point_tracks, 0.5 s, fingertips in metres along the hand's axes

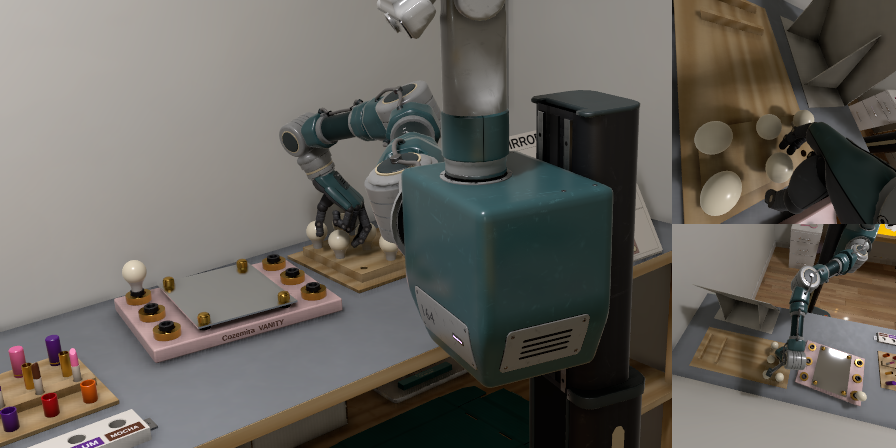R 5 23 1797, -17 91 37, 96 24 -13, 60, tips 15 9 125, 24 84 125, 6 84 125, -9 40 66, -21 39 60. Base. Camera 677, -7 -94 -32
0: (348.0, 179.2, 1.753)
1: (318.7, 229.4, 1.802)
2: (356.5, 238.7, 1.791)
3 thumb: (0.015, 0.009, 0.125)
4 index: (0.024, 0.084, 0.125)
5 middle: (0.006, 0.084, 0.125)
6 ring: (-0.009, 0.040, 0.066)
7 little: (-0.021, 0.039, 0.060)
base: (0.000, 0.000, 0.000)

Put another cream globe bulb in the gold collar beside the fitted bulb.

0: (348.6, 182.9, 1.754)
1: (320.6, 233.2, 1.804)
2: (355.7, 241.9, 1.794)
3 thumb: (0.015, 0.013, 0.125)
4 index: (0.024, 0.079, 0.125)
5 middle: (0.006, 0.079, 0.125)
7 little: (-0.021, 0.039, 0.059)
